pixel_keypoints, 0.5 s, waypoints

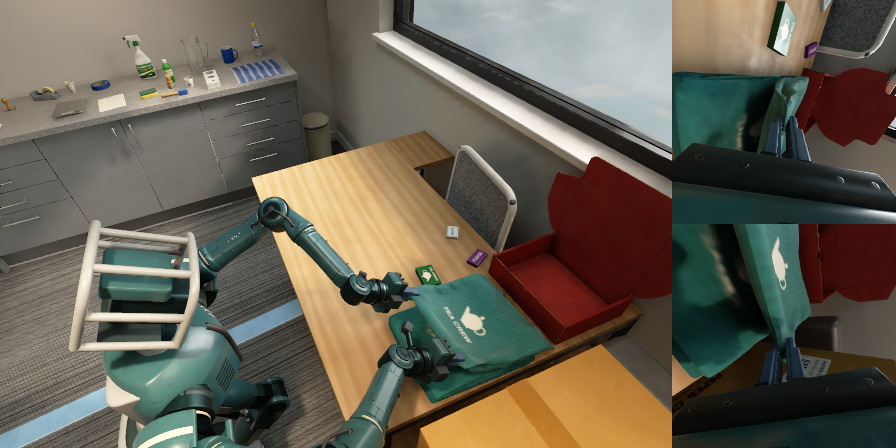R 299 334 944, 82 16 55, 44 -78 -43, 7. L 220 201 1092, 82 15 55, 44 -79 -43, 7. Base. Camera 1820, -8 -74 -67

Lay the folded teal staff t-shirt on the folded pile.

R573721516603724516608716520 L534617514566619518562626514 B500500500
